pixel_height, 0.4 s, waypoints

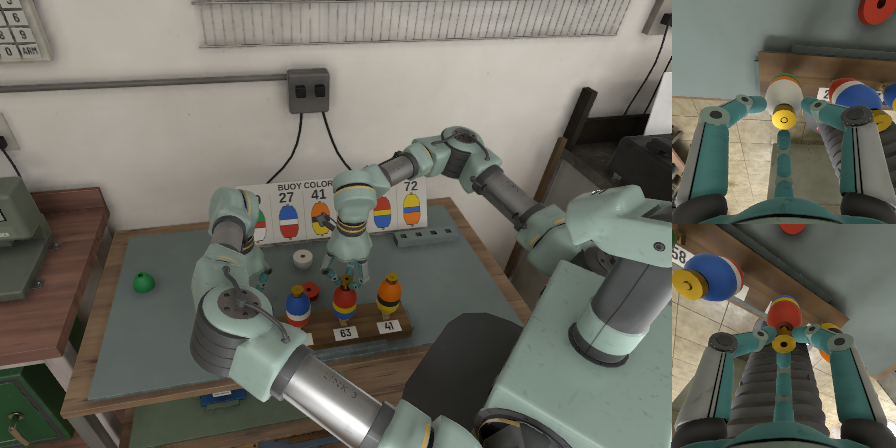R 45 688 647, -2 100 0, 97 1 23, 21, tips 0 -18 145, 15 10 145, -17 9 145. L -172 704 602, 0 100 0, 70 0 71, 46, tips 0 31 146, 27 -15 147, -27 -16 146. Base. Camera 890, 2 63 77, 100 -3 0

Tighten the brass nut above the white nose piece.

R346279199500500499485t500517491i477485486m524487485 L246296187500390499501t500500500i500500500m500500500 B500500501
